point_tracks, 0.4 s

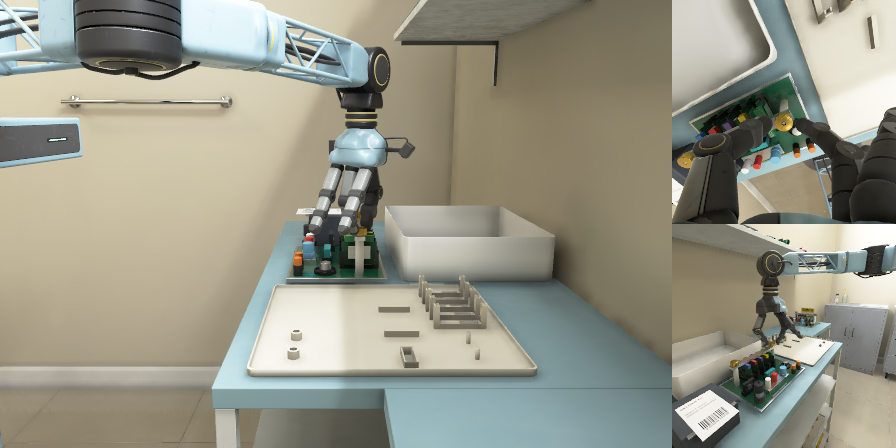R 46 -6 1062, 0 98 20, -47 18 -86, 31, tips 0 -28 175, 30 126 156, 0 26 178, -30 119 162. Camera 321, 0 -98 -20
0: (359.8, 156.8, 1.037)
1: (364.9, 217.7, 1.084)
2: (353.3, 222.3, 1.039)
3: (0.000, -0.028, 0.175)
4: (0.030, 0.126, 0.156)
5: (0.000, 0.026, 0.178)
6: (-0.030, 0.119, 0.162)

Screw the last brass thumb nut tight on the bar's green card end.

0: (360.1, 156.8, 1.036)
1: (356.8, 217.2, 1.086)
2: (362.1, 222.6, 1.037)
4: (0.030, 0.125, 0.157)
6: (-0.030, 0.121, 0.160)
